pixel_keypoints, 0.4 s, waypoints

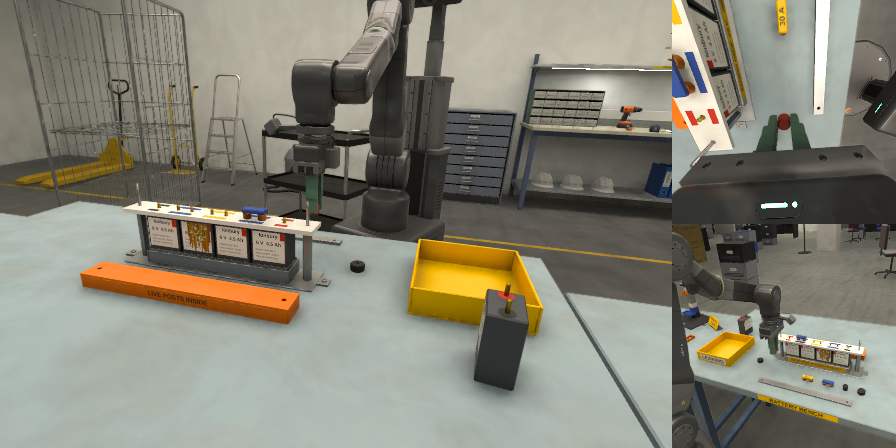R -42 -37 740, -3 94 33, 25 -32 91, 17. Base. Camera 321, 3 -94 -33

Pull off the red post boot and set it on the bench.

R479437547478525556480521534
